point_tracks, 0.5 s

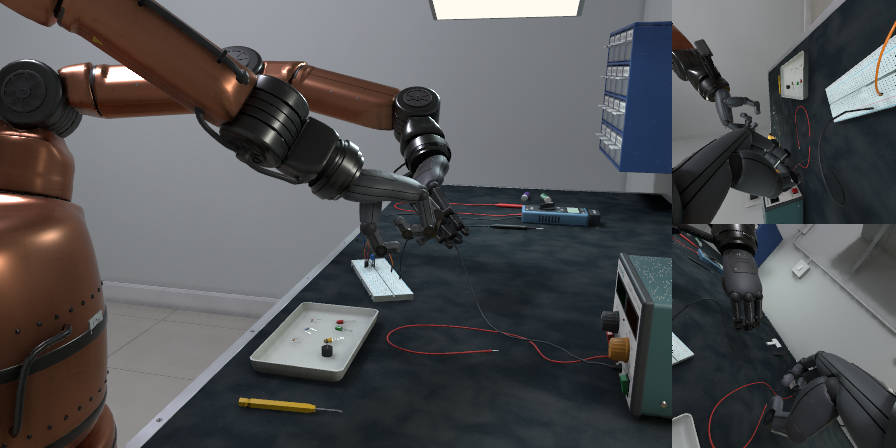R 83 30 697, 29 90 33, 94 -33 6, 9, tips 15 25 90, 14 55 92, 5 37 62, -8 34 55. L 154 18 827, 51 84 -18, 51 -13 85, 4, tips 13 -31 104, 18 -48 105, 3 -48 105, -11 -48 102. Camera 301, -1 -97 -24
0: (380.2, 148.6, 0.658)
1: (397.2, 254.1, 0.696)
2: (421.3, 245.6, 0.698)
3: (0.015, 0.025, 0.090)
4: (0.014, 0.055, 0.092)
5: (0.005, 0.037, 0.062)
6: (-0.008, 0.034, 0.055)
10: (403.4, 161.4, 0.849)
11: (454.8, 235.0, 0.838)
12: (448.2, 237.8, 0.817)
13: (0.013, -0.031, 0.104)
14: (0.018, -0.048, 0.105)
15: (0.003, -0.048, 0.105)
16: (-0.011, -0.048, 0.102)

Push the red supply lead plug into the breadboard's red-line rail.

0: (409.2, 186.6, 0.659)
1: (427.3, 300.5, 0.656)
2: (446.9, 292.7, 0.670)
3: (0.015, 0.024, 0.091)
4: (0.014, 0.055, 0.091)
10: (403.6, 161.5, 0.849)
11: (455.0, 235.1, 0.838)
12: (448.2, 237.9, 0.817)
13: (0.013, -0.030, 0.104)
16: (-0.011, -0.049, 0.102)
